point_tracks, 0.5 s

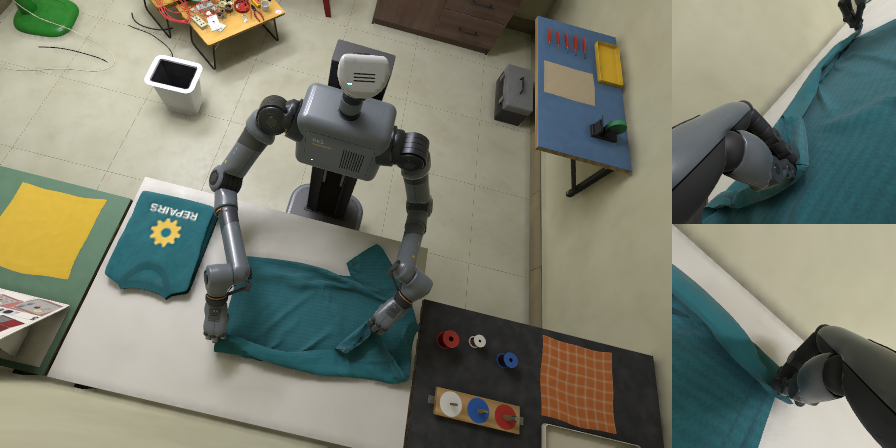R -365 351 1201, -14 56 82, -6 82 -57, 0, tips 13 49 122, 24 49 124, 6 54 128, -13 48 121. L 122 339 1259, -33 57 76, 60 -49 63, 0, tips 15 -40 124, 24 -52 126, 6 -44 123, -13 -48 121. Base. Camera 1324, 13 -38 -92
0: (217.3, 318.8, 1.103)
1: (222.5, 328.8, 1.207)
2: (221.0, 334.9, 1.195)
3: (0.013, 0.049, 0.122)
4: (0.024, 0.049, 0.124)
5: (0.006, 0.054, 0.128)
6: (-0.013, 0.048, 0.121)
10: (386.5, 309.3, 1.168)
11: (372.7, 321.3, 1.265)
12: (369.5, 325.2, 1.253)
13: (0.015, -0.040, 0.124)
14: (0.024, -0.052, 0.126)
15: (0.006, -0.044, 0.123)
16: (-0.013, -0.048, 0.121)
base: (0.000, 0.000, 0.000)

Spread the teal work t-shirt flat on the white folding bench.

0: (217.7, 313.4, 1.117)
1: (222.7, 325.1, 1.219)
2: (221.3, 331.0, 1.207)
3: (0.023, 0.085, 0.100)
4: (0.022, 0.027, 0.112)
5: (0.006, 0.035, 0.117)
10: (386.9, 306.7, 1.186)
11: (372.6, 318.2, 1.283)
12: (369.1, 321.7, 1.270)
13: (0.023, -0.081, 0.099)
14: (0.022, -0.024, 0.110)
15: (0.006, -0.035, 0.117)
